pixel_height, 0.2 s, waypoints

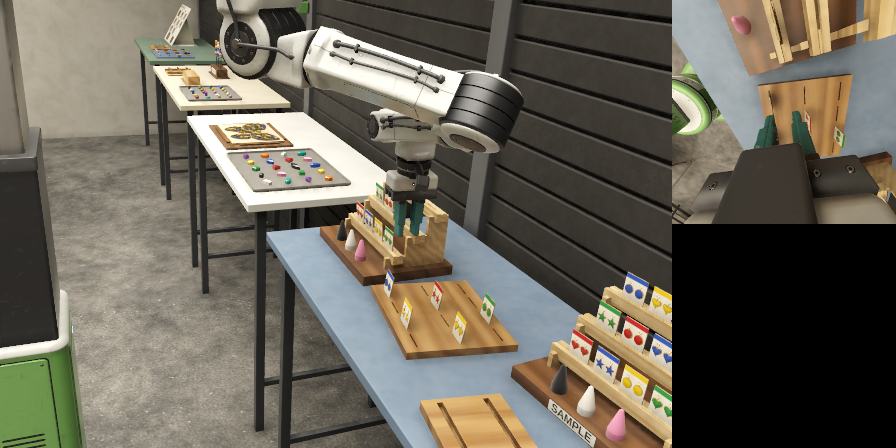R 174 514 1232, 0 100 1, 96 0 27, 24. Base. Camera 671, 2 38 92, 100 -5 0

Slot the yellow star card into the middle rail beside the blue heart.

R407247137499500500500 B500500500
